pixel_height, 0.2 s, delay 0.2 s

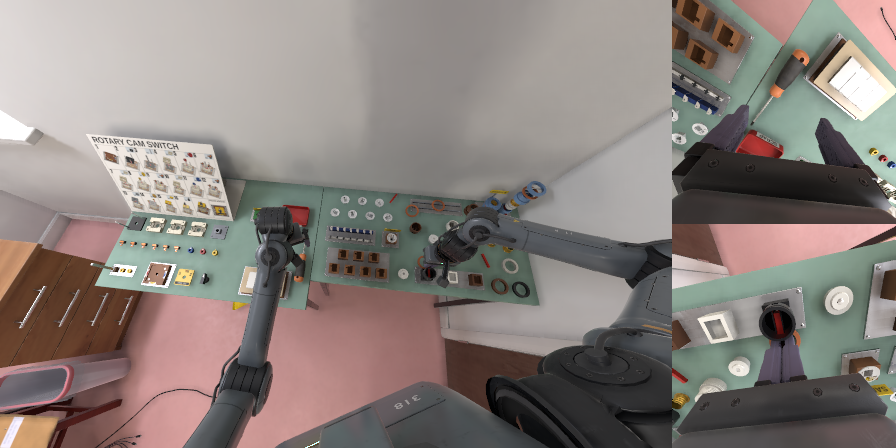R 325 773 177, 0 100 0, -99 0 11, 6. L -144 694 211, 0 100 0, -94 0 -33, 94. Base. Camera 820, 0 92 39, 100 0 0

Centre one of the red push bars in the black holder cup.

R428262047500500501515 L290246126 B500500500
